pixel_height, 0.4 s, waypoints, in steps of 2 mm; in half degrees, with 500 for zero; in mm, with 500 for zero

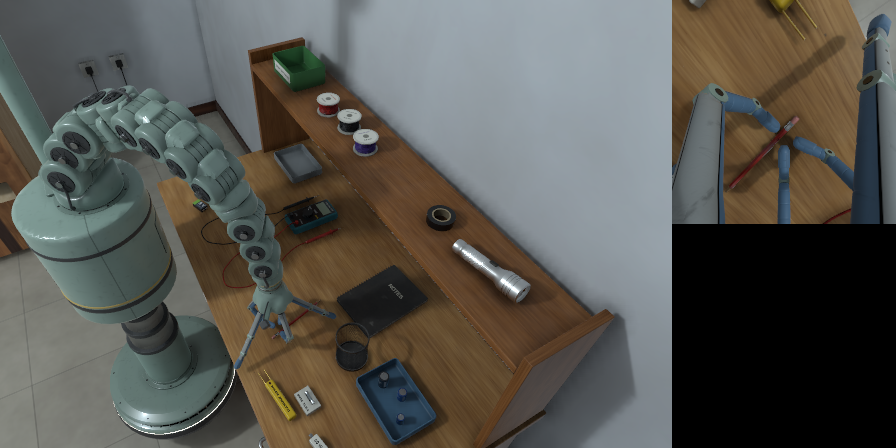R -150 1096 651, 4 100 -6, -51 7 86, 24, tips 0 -19 166, 135 -44 169, 10 14 165, -10 14 165, -138 -45 166. Camera 1861, 0 72 69, 100 0 0

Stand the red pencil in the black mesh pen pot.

R279332379500500500495t500504498i501499499m499497499r502498499l502500501
